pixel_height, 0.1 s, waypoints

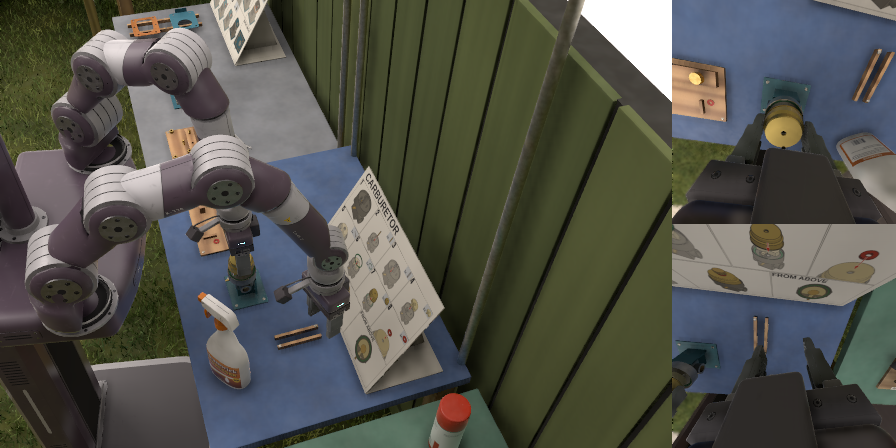R 13 1166 784, -1 100 0, 59 0 -81, 54. L -169 1179 945, 1 100 0, 32 0 -95, 54. Base. Camera 1292, 2 75 67, 100 -3 0

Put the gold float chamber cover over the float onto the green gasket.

R323318126500501500500 L240260107501500501495 B500500500
